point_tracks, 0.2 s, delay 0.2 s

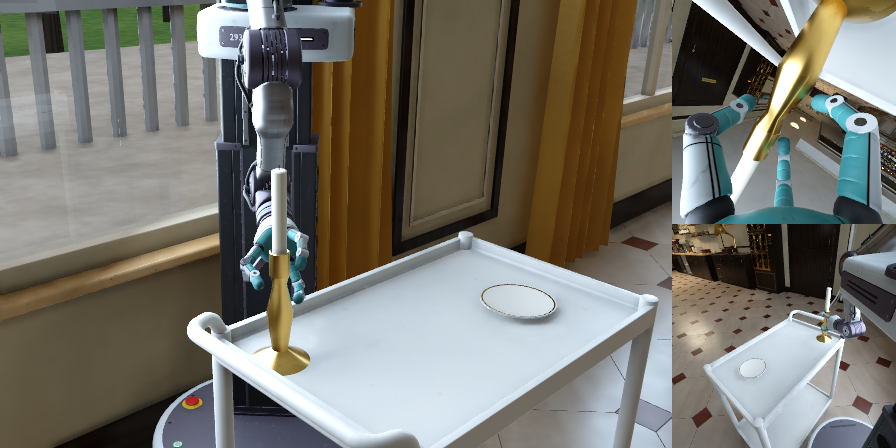R -73 83 1088, 17 62 -77, 98 -4 18, 61, tips 0 -38 123, 32 19 123, -32 19 123. Camera 1302, 2 -93 -36
0: (275.7, 228.1, 1.180)
1: (256.3, 281.7, 1.081)
2: (312.2, 278.5, 1.096)
3: (0.000, -0.038, 0.123)
4: (0.032, 0.019, 0.123)
5: (-0.032, 0.019, 0.123)

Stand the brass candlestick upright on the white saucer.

0: (275.9, 228.1, 1.180)
1: (266.1, 281.0, 1.084)
2: (302.7, 279.0, 1.093)
3: (0.000, -0.022, 0.123)
4: (0.020, 0.011, 0.123)
5: (-0.020, 0.011, 0.123)
